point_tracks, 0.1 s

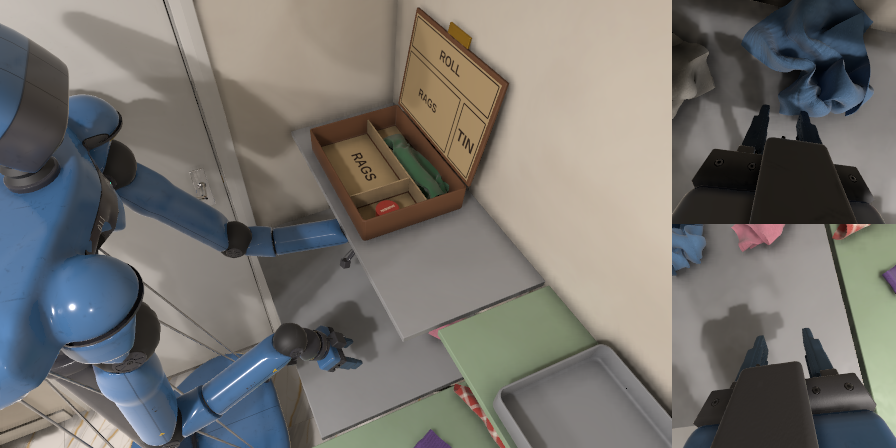R 38 328 1170, 62 33 71, 36 69 -63, 51. L 153 112 1440, 48 43 76, 36 70 -62, 40. Base. Camera 1196, -5 -65 -75
0: (319.6, 345.9, 1.085)
1: (344.9, 340.6, 1.192)
2: (355.4, 364.9, 1.148)
10: (367.3, 243.4, 1.349)
11: (388.0, 266.1, 1.421)
12: (379.9, 251.7, 1.459)
base: (0.000, 0.000, 0.000)

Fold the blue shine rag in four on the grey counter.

0: (319.6, 345.9, 1.085)
1: (344.8, 340.6, 1.192)
2: (355.4, 364.9, 1.148)
10: (369.8, 244.5, 1.354)
11: (390.3, 267.1, 1.426)
12: (382.1, 252.7, 1.464)
